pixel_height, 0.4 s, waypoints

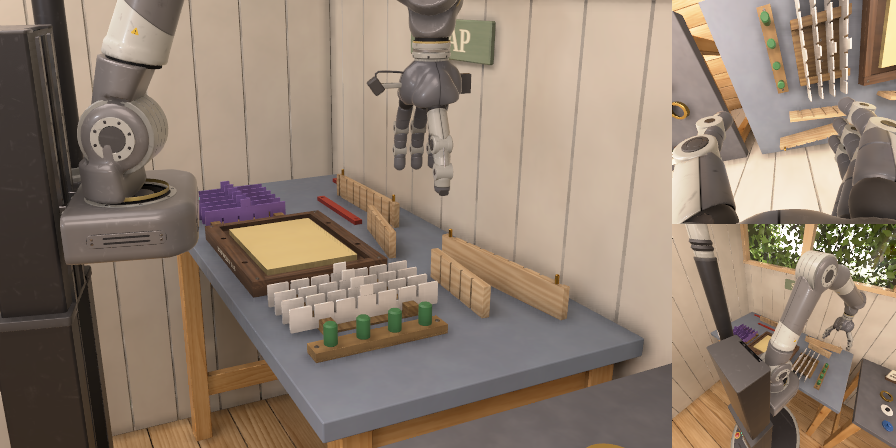R 148 279 1143, 0 100 0, -13 0 99, 140, tips 0 -83 177, 30 80 179, 0 80 179, -30 80 179. Base. Camera 575, 0 31 95, 100 2 0

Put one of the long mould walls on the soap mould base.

R443163294502523500473t500511499i500482499m500482499r500482499 B500500500
